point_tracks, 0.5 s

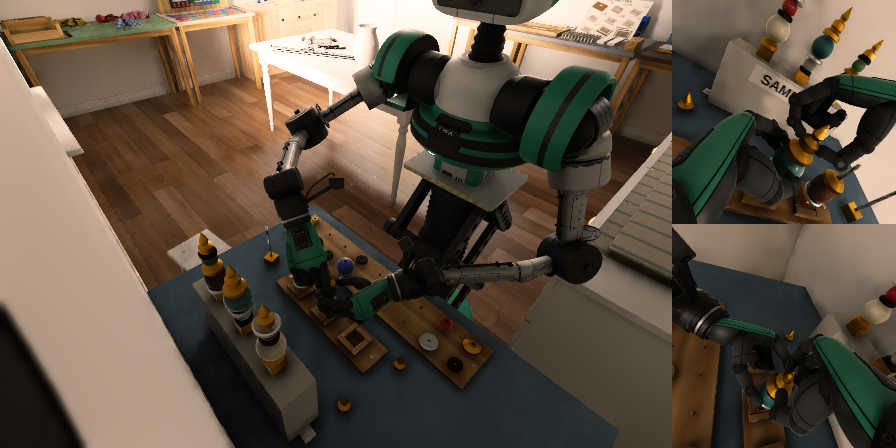R -21 119 733, 25 72 65, 19 62 -76, 10, tips 17 28 106, 18 64 108, 7 43 71, -9 40 63, -21 39 57. L -19 149 754, -82 -5 57, 49 -58 65, 38, tips 15 -16 124, 24 -70 126, 6 -69 125, -10 -43 56, -22 -42 51. Base. Camera 702, 1 -76 -66
0: (308.3, 240.3, 0.655)
1: (324.1, 273.5, 0.745)
2: (326.5, 284.0, 0.722)
3: (0.017, 0.028, 0.106)
4: (0.018, 0.064, 0.108)
5: (0.007, 0.043, 0.071)
6: (-0.009, 0.040, 0.063)
7: (-0.021, 0.039, 0.057)
10: (375.1, 300.6, 0.686)
11: (333.0, 281.5, 0.773)
12: (319.7, 300.2, 0.735)
13: (0.015, -0.016, 0.124)
14: (0.024, -0.070, 0.126)
15: (0.006, -0.069, 0.125)
16: (-0.010, -0.043, 0.056)
17: (-0.022, -0.042, 0.051)
base: (0.000, 0.000, 0.000)

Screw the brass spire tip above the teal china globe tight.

0: (316.1, 230.9, 0.675)
1: (329.1, 276.9, 0.737)
2: (322.0, 281.5, 0.727)
3: (0.018, 0.040, 0.101)
4: (0.020, 0.051, 0.101)
5: (0.007, 0.043, 0.065)
6: (-0.010, 0.040, 0.057)
7: (-0.021, 0.040, 0.053)
10: (375.4, 300.6, 0.685)
11: (331.6, 283.7, 0.767)
12: (321.7, 297.7, 0.739)
13: (0.019, -0.048, 0.116)
14: (0.021, -0.051, 0.120)
15: (0.006, -0.056, 0.121)
17: (-0.021, -0.041, 0.052)
